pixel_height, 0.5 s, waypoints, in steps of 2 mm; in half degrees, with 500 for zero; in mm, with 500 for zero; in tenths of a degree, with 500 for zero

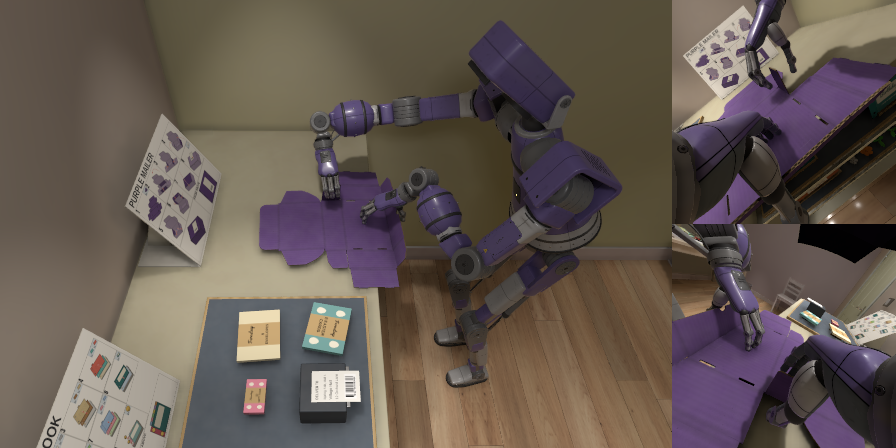R 9 1148 1207, 15 98 -12, 8 -13 -99, 56, tips 15 12 125, 21 83 125, 4 83 126, -12 83 122. L 174 1194 1116, 1 100 1, 100 -1 -10, 96, tips 15 14 121, 21 -112 120, 3 -114 118, -13 -111 120. Base. Camera 2048, 1 74 67, 100 -1 0

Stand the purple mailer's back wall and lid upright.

R333188449500500500485t500509500i500490500m500490500r500490500 L383217427499499492500t501501500i500499500m502501502r500498499
